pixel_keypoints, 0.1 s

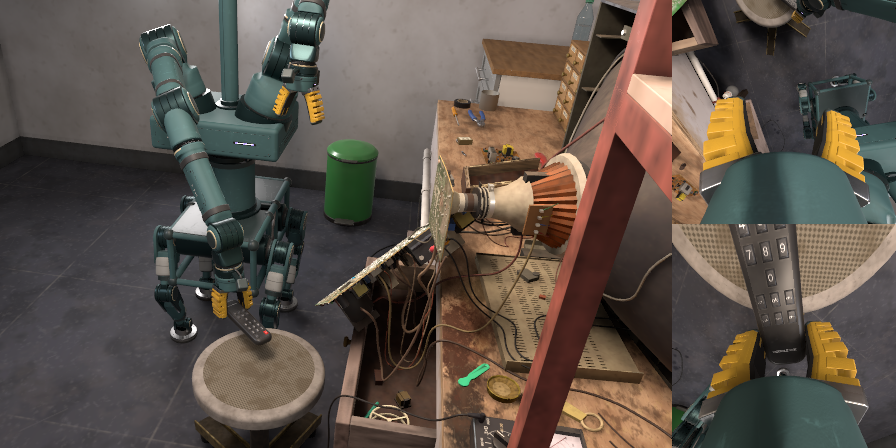R -252 206 1432, 2 92 39, -78 26 -57, 43. L -88 -253 1374, -12 92 38, -88 -28 39, 69. Camera 1411, 6 -87 -48

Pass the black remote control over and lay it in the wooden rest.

R391552500405612498387623501 L467261500447333499477343501
